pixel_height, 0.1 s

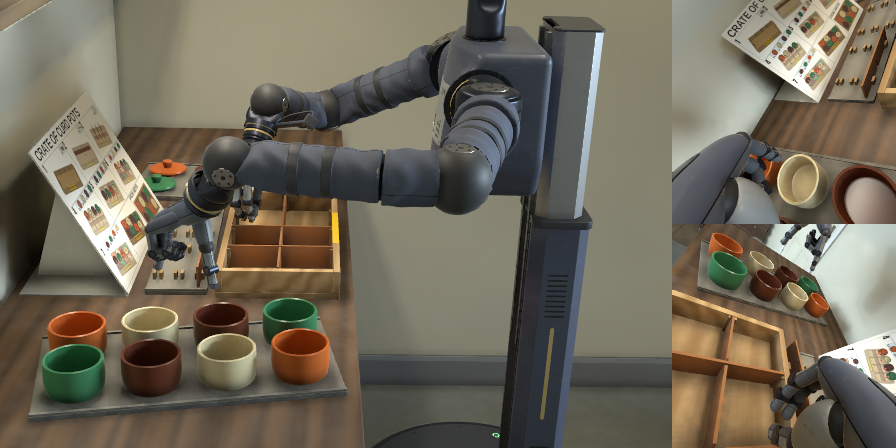R -149 672 1746, 1 100 -5, -44 -4 -90, 9, tips 15 35 125, 24 59 125, 6 59 125, -10 41 65, -22 39 60. L -215 610 1336, 0 100 0, 83 0 -56, 66, tips 15 9 124, 15 -102 125, 7 -43 74, -10 -40 66, -21 -39 60. Base. Camera 762, 1 37 93, 100 -2 0

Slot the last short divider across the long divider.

R243212092501519500499t500500500i500500500m500500500r500499501l500500500 L183270152500500500499t500500500i500500500m499500499l500500499 B500500500
